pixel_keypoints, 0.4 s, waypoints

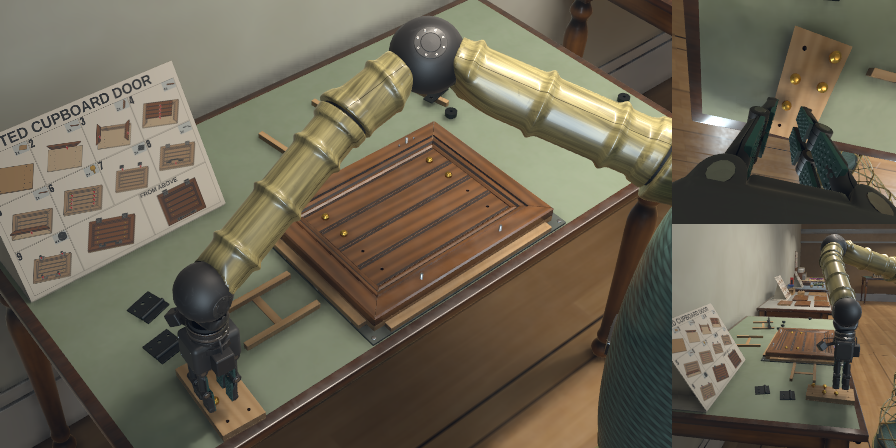R -191 261 1572, -1 71 70, 82 -40 41, 28. Base. Camera 1361, 1 -71 -70

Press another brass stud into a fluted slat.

R376689512 B500500500
